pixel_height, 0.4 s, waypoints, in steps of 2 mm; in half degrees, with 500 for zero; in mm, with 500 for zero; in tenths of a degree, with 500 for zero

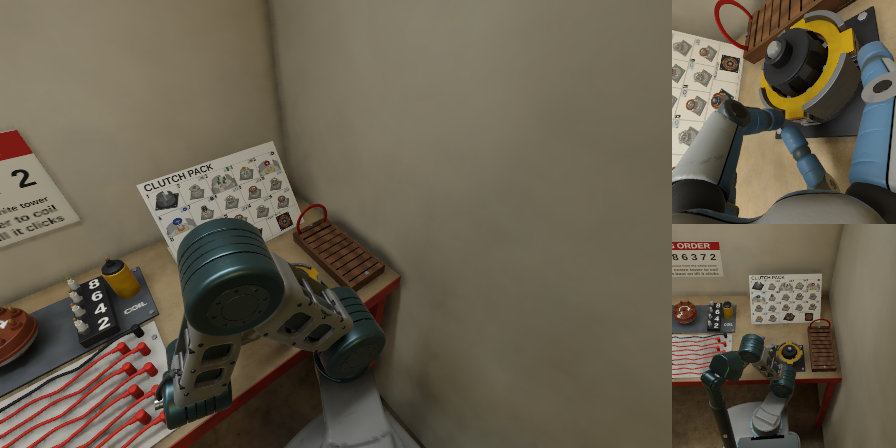R -176 609 443, 21 50 84, -23 86 -46, 3, tips 0 -13 156, 100 0 154, 0 10 154, -100 0 155. Base. Camera 1553, 0 64 77, 100 0 0

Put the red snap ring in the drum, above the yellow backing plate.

R267283493501518516509t500497501i522500486m500507503r478500485 B500500500
